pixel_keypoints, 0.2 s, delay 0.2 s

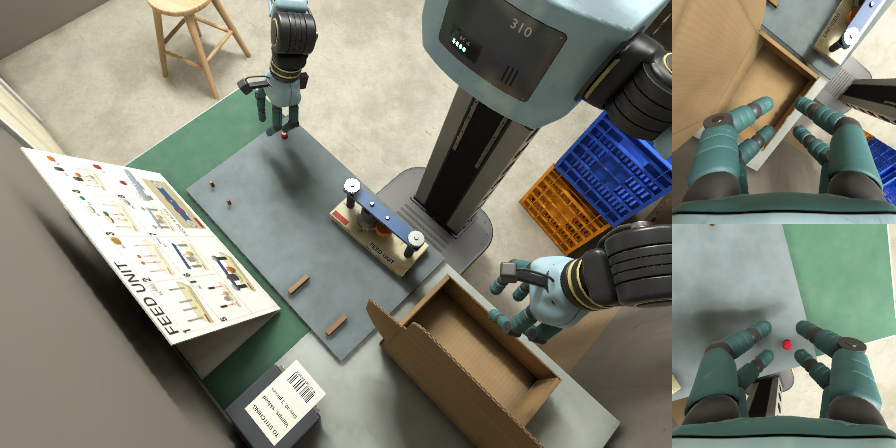R -134 -222 927, -27 50 82, -45 -82 35, 24, tips 19 -20 131, 19 20 131, -19 20 131, -19 -20 131. L 246 115 606, -25 33 91, 20 -90 38, 21, tips 19 18 131, 19 -19 131, -19 -18 131, -19 18 131. Base. Camera 847, 1 -40 -92

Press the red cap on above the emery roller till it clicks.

R447295532442368529435345529i500500500m500500500r500500500 L734594500671600499670636501t500500500i500501500m500500500r500500500
